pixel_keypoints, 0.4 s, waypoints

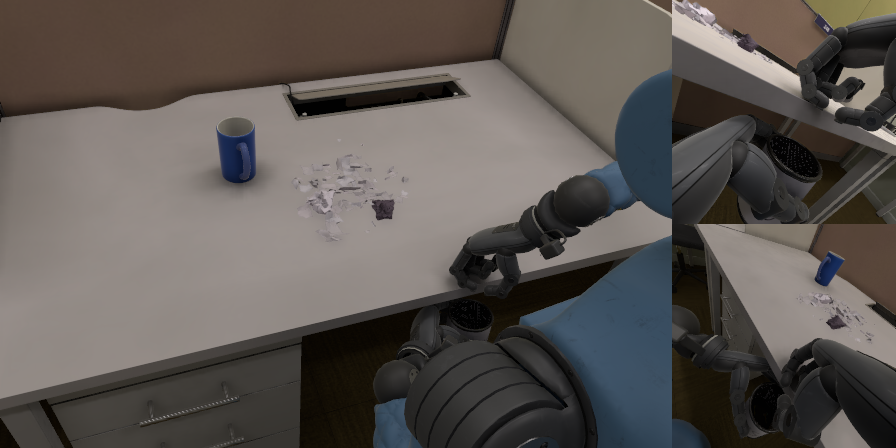R 232 109 926, -7 88 48, -82 -33 48, 2, tips 17 33 108, 25 58 107, 6 44 72, -13 40 64. L 230 176 990, 86 12 50, 32 65 -69, 69, tips 16 -1 124, 27 -89 126, 6 -84 125, -16 -84 121. Camera 1449, 5 -74 -67

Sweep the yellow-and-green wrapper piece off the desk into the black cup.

R657503502650604500634594503t500499500i500508503m500499503r500501502 L577647500641675506621626495t500489501i501500500m500509499r499501500
